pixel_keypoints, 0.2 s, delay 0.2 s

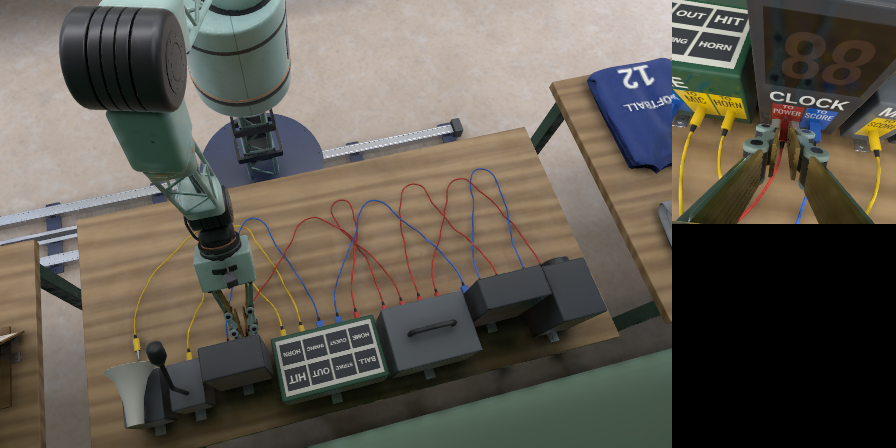R -213 261 1229, 14 87 47, -97 22 -11, 11. Base. Camera 1302, 2 -38 -92

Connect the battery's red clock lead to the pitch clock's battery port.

R399611495415671495406675496 B500500500
